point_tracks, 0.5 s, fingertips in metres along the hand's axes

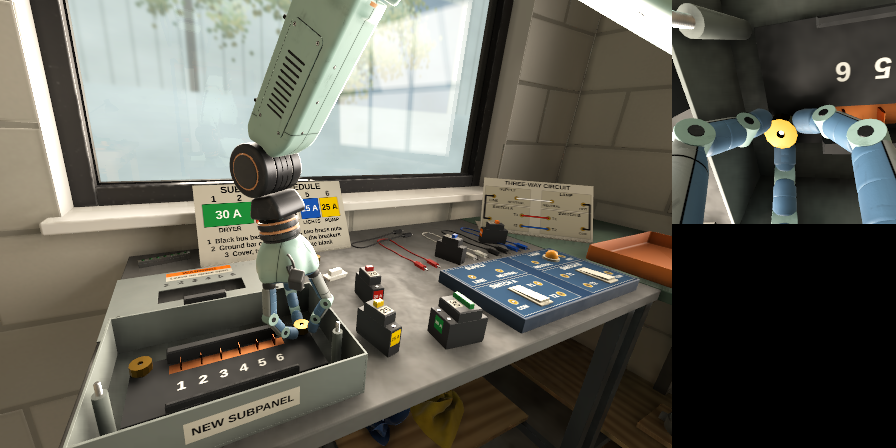R -57 161 490, 16 95 25, -97 10 24, 19, tips 0 -19 145, 15 7 144, -13 9 144. Base. Camera 330, 5 -95 -30
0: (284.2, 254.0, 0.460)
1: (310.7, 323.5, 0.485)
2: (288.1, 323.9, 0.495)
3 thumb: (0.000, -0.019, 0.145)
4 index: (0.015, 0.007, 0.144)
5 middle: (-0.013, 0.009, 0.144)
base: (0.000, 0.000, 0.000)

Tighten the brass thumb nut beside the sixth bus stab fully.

0: (285.6, 254.5, 0.464)
1: (305.9, 325.7, 0.485)
2: (292.8, 324.4, 0.495)
3 thumb: (0.000, 0.000, 0.136)
4 index: (-0.006, -0.003, 0.131)
5 middle: (0.005, -0.006, 0.131)
